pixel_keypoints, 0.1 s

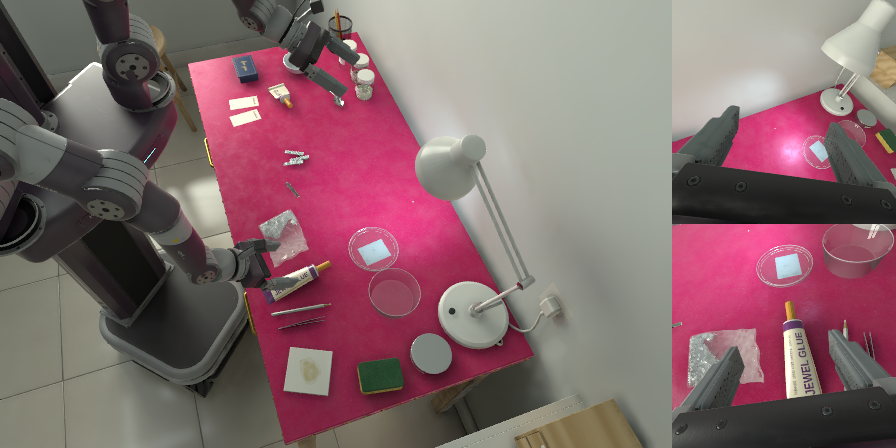R -126 94 1128, 66 6 75, 45 77 -45, 94. L 23 -327 1045, 82 48 32, -27 82 -51, 94. Camera 1113, 3 -52 -85

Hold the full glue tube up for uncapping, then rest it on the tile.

R409562509440535506459588511 L463226500502301500516250500
